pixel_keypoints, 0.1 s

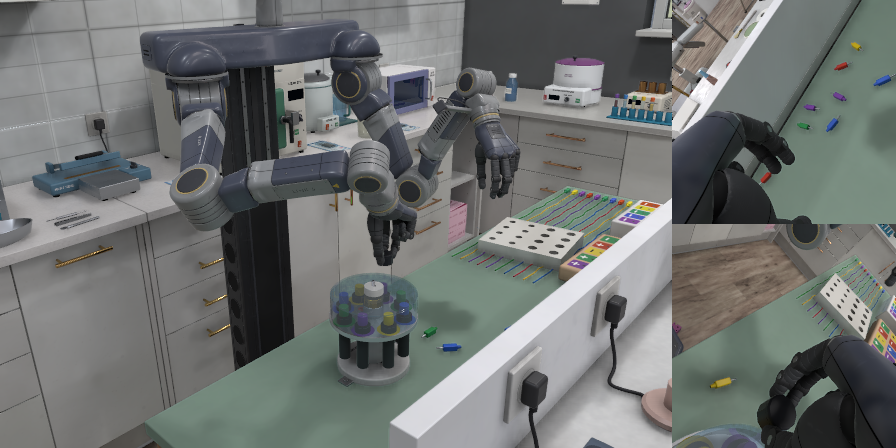R 93 58 1149, 2 92 38, 43 -35 83, 22, tips 16 29 124, 23 65 125, 5 66 125, -10 42 57, -22 42 51. L 337 -80 1322, 3 93 37, -28 -35 89, 46, tips 15 -16 125, 24 -77 126, 6 -77 126, -10 -40 66, -21 -39 60. Base. Camera 677, -2 -93 -38

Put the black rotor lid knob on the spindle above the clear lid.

R543454462541550467544542459t502525491i498486495m500486494r500501499l501500500 L655364500643437502660452498t500500500i500501500m500500500r500500499l500500500 B500500500
